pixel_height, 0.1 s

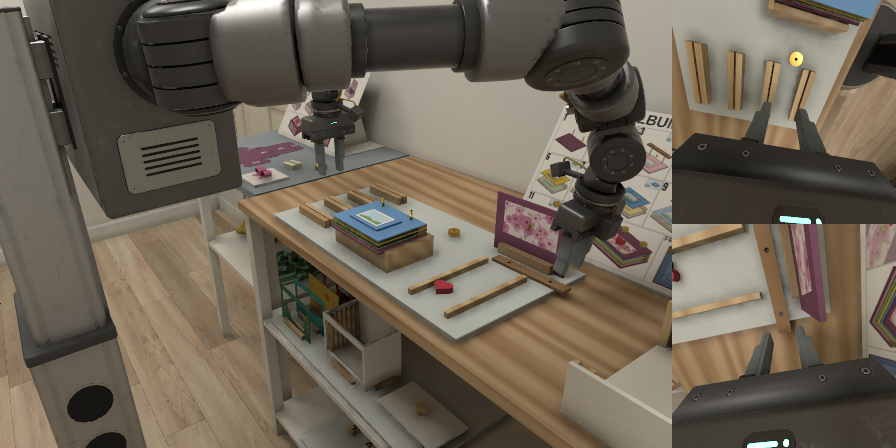R 365 444 778, -12 98 18, 83 0 55, 32. L -32 379 1149, 0 100 0, -84 0 -54, 36. Base. Camera 512, -2 41 91, 100 5 0

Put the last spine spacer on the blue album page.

R567264064500500500500 B500500500
